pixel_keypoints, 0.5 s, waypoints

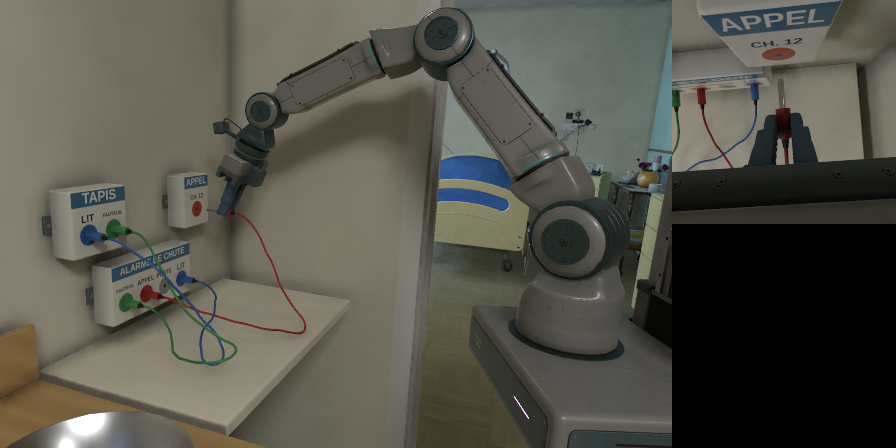R -230 -32 1022, -43 84 32, 35 -18 92, 13. Base. Camera 408, 5 -98 -20

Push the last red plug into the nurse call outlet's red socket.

R400399510376474515382473503 B500500500
